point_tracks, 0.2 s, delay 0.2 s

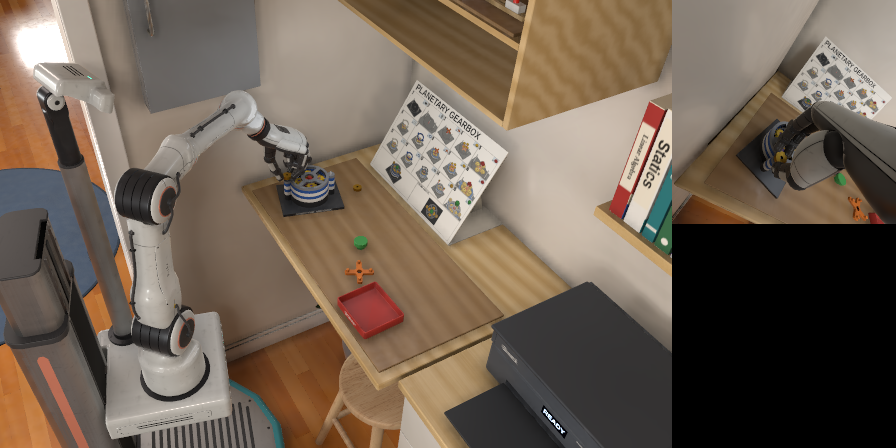R -141 -145 1867, -1 74 67, 89 -31 35, 16, tips 21 47 176, 33 83 178, 9 85 178, -14 58 81, -31 59 73. Base. Camera 1245, 1 -75 -67
0: (283.7, 137.0, 1.786)
1: (279.7, 173.7, 1.861)
2: (291.2, 170.2, 1.873)
3: (0.021, 0.047, 0.176)
4: (0.033, 0.083, 0.178)
5: (0.009, 0.085, 0.178)
6: (-0.014, 0.058, 0.081)
7: (-0.031, 0.059, 0.073)
base: (0.000, 0.000, 0.000)

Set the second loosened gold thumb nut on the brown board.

0: (284.0, 136.6, 1.787)
1: (283.4, 173.7, 1.860)
2: (288.2, 170.2, 1.873)
3: (0.022, 0.061, 0.172)
4: (0.032, 0.078, 0.176)
5: (0.009, 0.078, 0.176)
6: (-0.015, 0.061, 0.079)
7: (-0.031, 0.060, 0.072)
